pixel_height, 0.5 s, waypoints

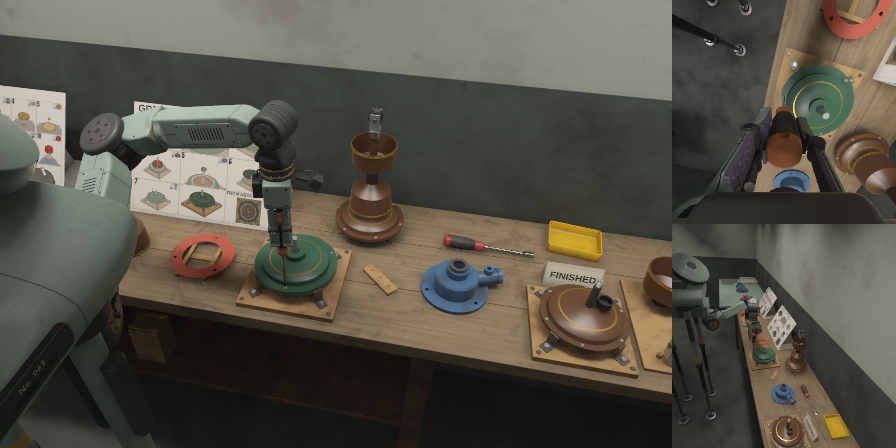R -106 705 798, 0 100 0, -5 0 100, 31. Base. Camera 934, 0 65 76, 100 -1 0

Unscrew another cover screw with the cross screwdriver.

R281231230500640500491 B500500500
